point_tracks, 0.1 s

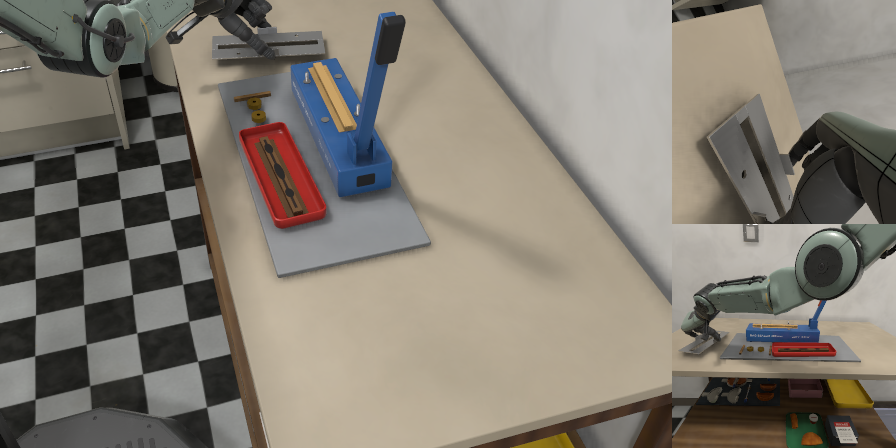R -141 -376 1546, 64 48 60, -13 -71 70, 52, tips 21 7 149, 19 104 150, 8 52 77, -13 50 69. Camera 838, -1 -72 -69
0: (221.9, -2.0, 1.474)
1: (266.4, 46.6, 1.521)
2: (263.9, 27.5, 1.572)
3: (0.021, 0.007, 0.149)
4: (0.019, 0.104, 0.150)
5: (0.008, 0.052, 0.077)
6: (-0.013, 0.050, 0.069)

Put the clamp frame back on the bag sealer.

0: (220.9, -10.2, 1.462)
1: (265.6, 37.1, 1.515)
2: (263.6, 21.8, 1.555)
3: (0.021, 0.028, 0.148)
4: (0.020, 0.085, 0.149)
5: (0.008, 0.054, 0.076)
6: (-0.013, 0.052, 0.067)
